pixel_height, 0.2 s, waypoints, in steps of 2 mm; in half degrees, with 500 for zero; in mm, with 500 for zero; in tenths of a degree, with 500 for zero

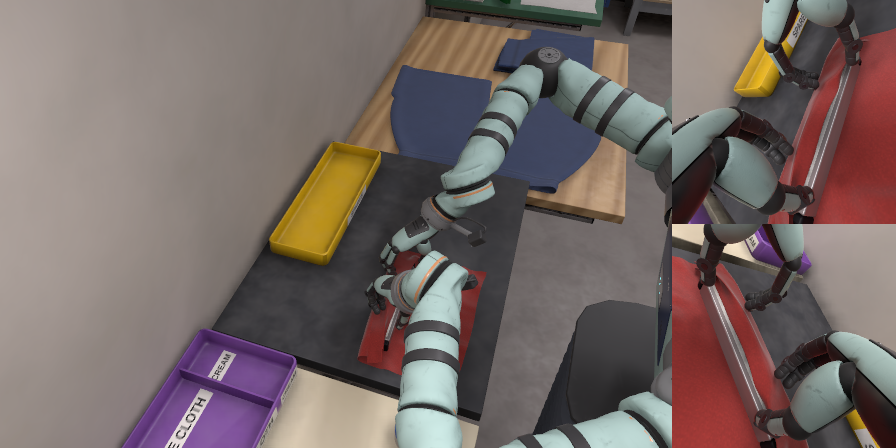R 115 790 716, 1 100 0, -99 1 -15, 34, tips 13 16 104, 18 63 105, 4 62 106. L 78 787 610, 0 100 0, 62 0 -78, 34, tips 13 -16 105, 17 -63 105, 4 -62 105. Base. Camera 1695, -1 68 73, 100 2 0

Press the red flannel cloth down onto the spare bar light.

R405268453500500501501t500500500i500500500m500500500 L388314454501500500501t500500500m499500501 B500501500
